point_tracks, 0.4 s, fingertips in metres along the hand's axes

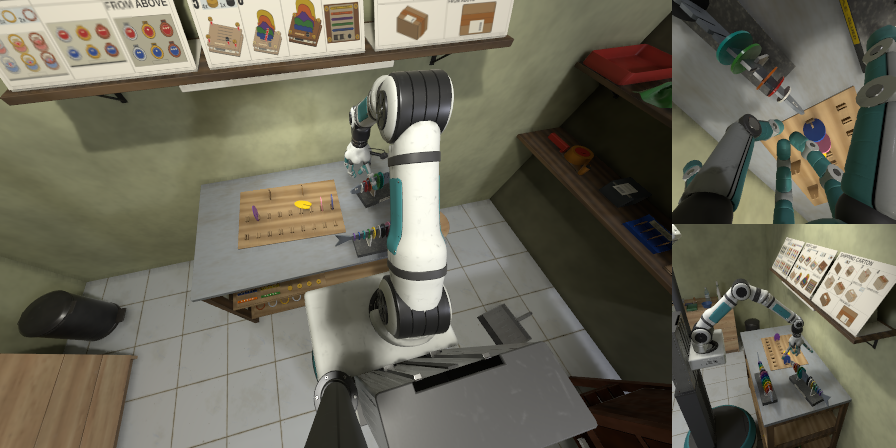R 87 -218 946, 1 52 85, -96 25 -14, 13, tips 0 -14 146, 112 -37 129, 9 12 147, -9 12 147, -111 -36 131. Base. Head -14 59. Camera 897, 0 -51 -86
0: (357.8, 148.5, 0.844)
1: (359.3, 170.5, 0.949)
2: (351.9, 172.2, 0.944)
3 thumb: (0.000, -0.014, 0.146)
4 index: (0.112, -0.037, 0.129)
5 middle: (0.009, 0.012, 0.147)
6 ring: (-0.009, 0.012, 0.147)
7 little: (-0.111, -0.036, 0.131)
base: (0.000, 0.000, 0.000)
head: (-0.243, 1.032)

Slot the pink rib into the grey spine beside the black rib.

0: (334.2, 157.5, 0.838)
1: (338.1, 178.7, 0.943)
2: (330.4, 179.9, 0.940)
3 thumb: (0.000, -0.013, 0.146)
4 index: (0.112, -0.036, 0.130)
6 ring: (-0.009, 0.012, 0.146)
7 little: (-0.113, -0.037, 0.129)
